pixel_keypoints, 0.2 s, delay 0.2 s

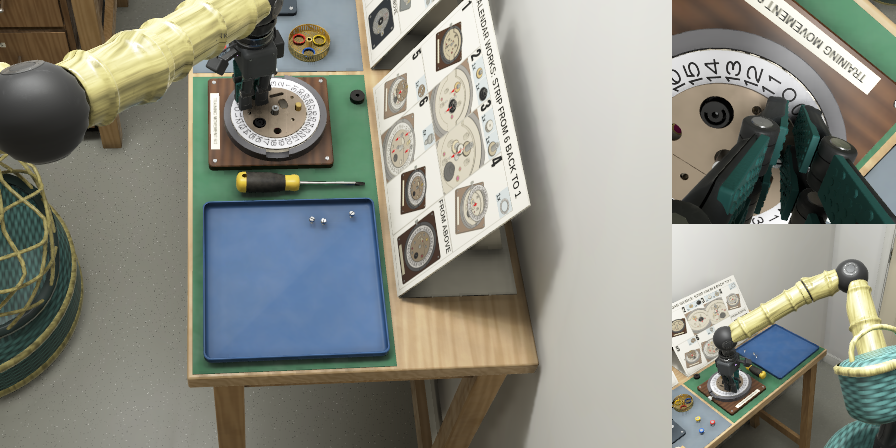R -143 -219 1705, -9 53 84, -39 -80 46, 8. Camera 1396, 7 -53 -85

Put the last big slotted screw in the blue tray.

R416231498417309499413296497
